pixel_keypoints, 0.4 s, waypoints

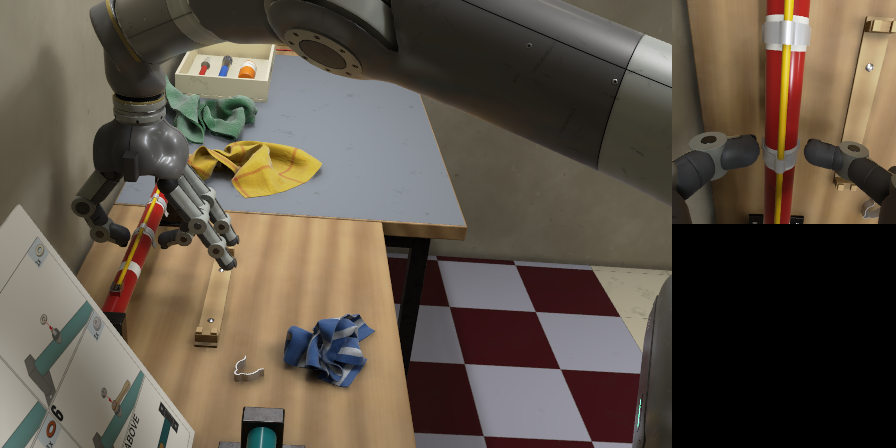R -248 25 964, -9 87 49, 100 7 6, 35, tips 0 -32 158, 30 107 170, 0 26 160, -30 109 170. Base. Camera 586, 9 -87 -48

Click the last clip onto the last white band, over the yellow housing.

R305390494286514494332519495t500499500i500517487m500504500r500516488 B500500500
